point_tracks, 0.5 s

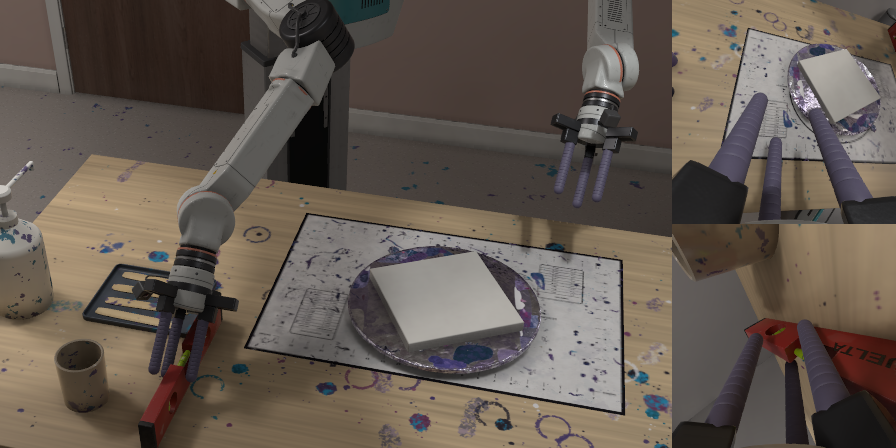R -248 221 1441, -18 96 -23, -36 15 92, 49. L 417 -50 1652, -29 93 -21, -92 -34 -21, 58. Camera 1063, 2 -82 -58
0: (187.4, 292.3, 1.469)
1: (174.8, 369.7, 1.410)
2: (165.5, 370.0, 1.473)
10: (593.0, 130.8, 1.678)
11: (557.3, 186.5, 1.643)
12: (596.3, 201.9, 1.660)

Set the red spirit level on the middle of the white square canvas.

0: (186.2, 301.8, 1.471)
1: (173.5, 379.4, 1.411)
2: (164.2, 379.4, 1.475)
10: (593.2, 130.7, 1.678)
11: (557.4, 186.3, 1.644)
12: (596.4, 201.8, 1.660)
